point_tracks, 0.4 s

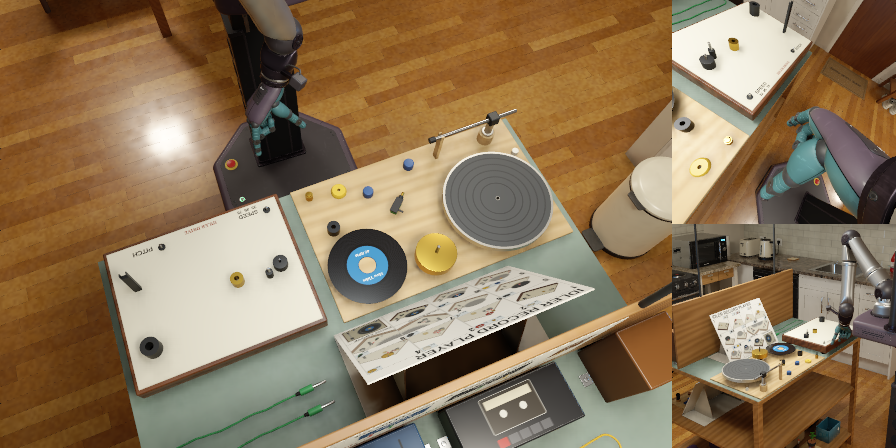R -126 -192 1229, 32 53 79, -84 54 -1, 72, tips 15 -12 123, 15 105 124, 6 44 74, -10 40 66, -21 39 60. Base. Camera 1161, 0 -42 -91
0: (255.1, 99.2, 1.134)
1: (295.9, 126.0, 1.229)
2: (261.1, 147.9, 1.228)
3: (0.015, -0.012, 0.123)
4: (0.015, 0.105, 0.124)
5: (0.006, 0.044, 0.074)
6: (-0.010, 0.040, 0.066)
7: (-0.021, 0.039, 0.060)
base: (0.000, 0.000, 0.000)

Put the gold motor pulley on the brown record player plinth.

0: (268.3, 97.8, 1.119)
1: (307.7, 138.3, 1.194)
2: (270.3, 157.4, 1.178)
4: (0.015, 0.106, 0.124)
7: (-0.020, 0.039, 0.060)
